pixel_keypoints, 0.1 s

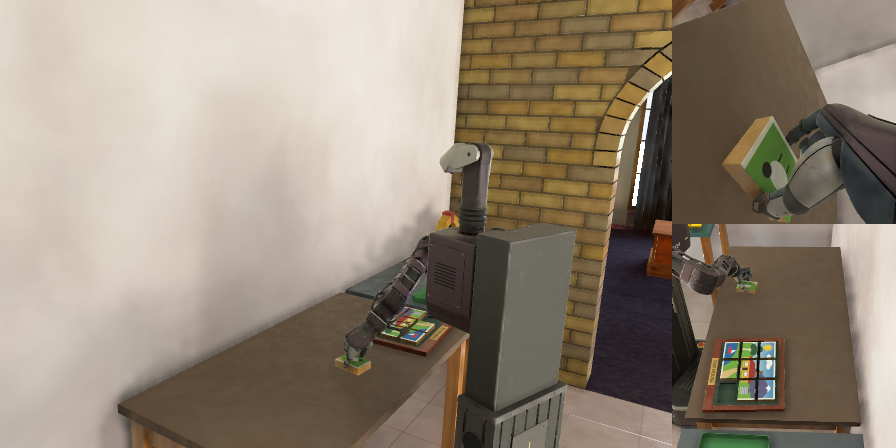R 49 388 1511, -32 83 45, -65 15 -75, 37, tips 13 5 105, 13 71 105, 5 38 53, -8 35 48, -18 34 43. Base. Camera 767, 3 -98 -21

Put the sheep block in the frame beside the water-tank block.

R530639529519683522512691528t501512500i501488499m500500500r500500500l500500500 B500500500
